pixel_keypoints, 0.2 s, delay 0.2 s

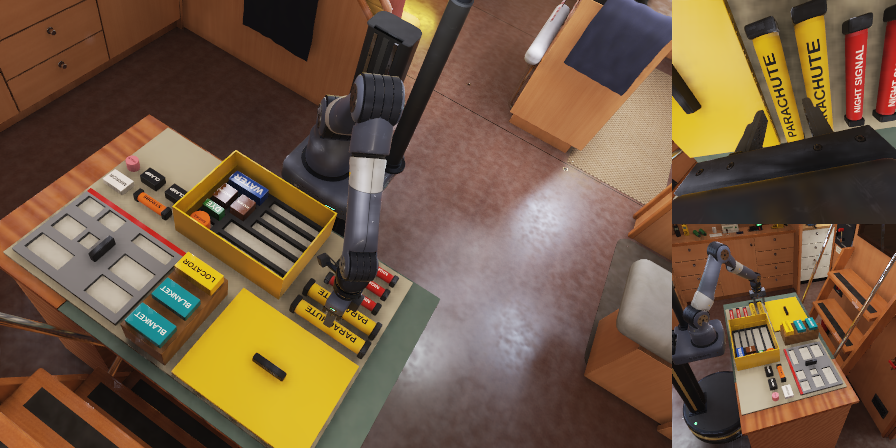R -4 219 1197, -23 60 77, 48 -62 63, 52. Base. Camera 1191, 19 -55 -81

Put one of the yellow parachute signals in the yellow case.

R510602508490653507505622507 B500500500
